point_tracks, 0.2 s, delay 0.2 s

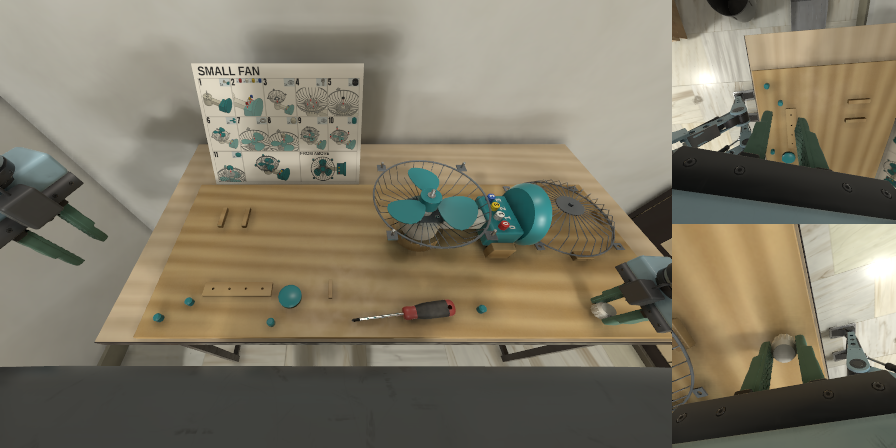R 521 166 462, 0 57 82, -6 82 -57, 29. L -353 29 334, 0 58 82, 30 -78 55, 29. Base. Head 0 55. Camera 516, 0 -58 -82
0: (680.2, 287.5, 0.363)
1: (599.0, 296.4, 0.476)
2: (613.7, 322.5, 0.448)
10: (-24.1, 182.1, 0.236)
11: (96.4, 229.9, 0.348)
12: (65.2, 259.4, 0.321)
base: (0.000, 0.000, 0.000)
head: (0.001, 0.954)

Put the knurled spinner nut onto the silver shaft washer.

0: (653.3, 246.2, 0.346)
1: (577.2, 273.1, 0.450)
2: (586.8, 282.8, 0.439)
10: (-24.2, 182.2, 0.236)
11: (96.4, 229.9, 0.348)
12: (65.1, 259.4, 0.321)
